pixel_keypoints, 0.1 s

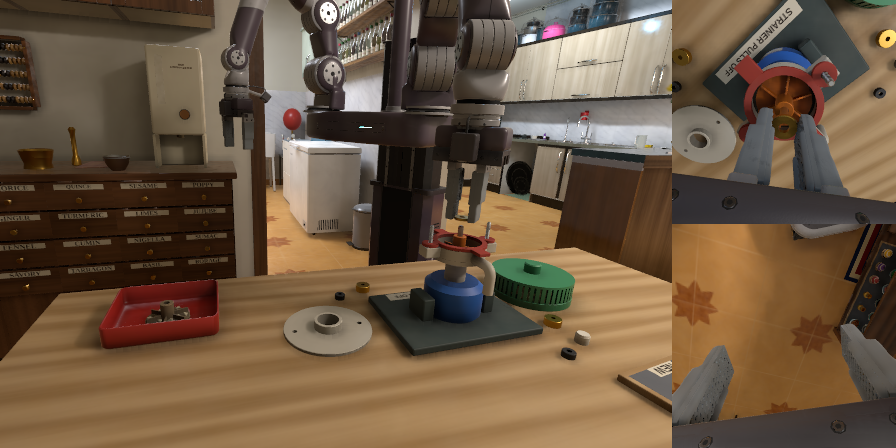R -279 -229 1062, -3 96 28, 69 22 -69, 94. L 189 -18 551, -4 96 28, 82 19 -54, 21. Base. Camera 305, 3 -96 -27

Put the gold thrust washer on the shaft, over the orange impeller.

L636362506631487516618483495 B500500500
